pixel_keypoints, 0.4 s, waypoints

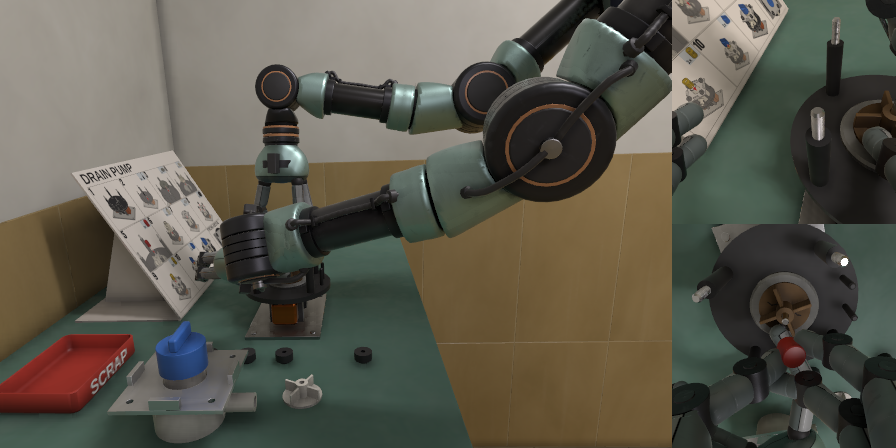R -89 17 753, 1 99 11, 97 2 -23, 0, tips 0 -6 143, 12 14 148, -12 -6 140. L -152 80 736, -25 22 94, 97 11 23, 104, tips 0 61 145, 12 -60 147, -12 -60 147. Base. Camera 349, -3 -97 -24

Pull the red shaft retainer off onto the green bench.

R454404514450511512461511511t500520489i500469482m500492495 L411550486445575488365561486t500500500i500500500m500500500 B500500500
